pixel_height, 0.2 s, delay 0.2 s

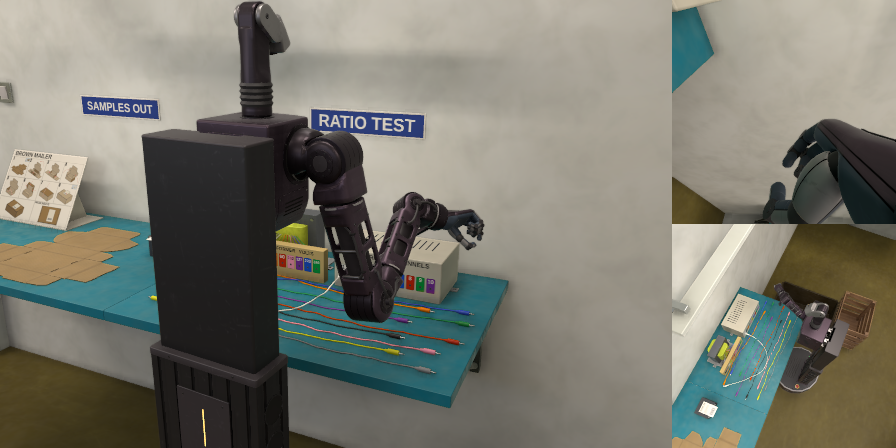R 347 477 1375, 70 64 -30, 59 -28 76, 10, tips 14 23 91, 15 55 92, 6 36 62, -8 34 55, -18 32 50. Base. Camera 724, 0 30 95, 100 0 0

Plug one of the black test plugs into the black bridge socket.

R418286132500475541501t499500500i499500500m500500499r500500500l500500500 B500500500
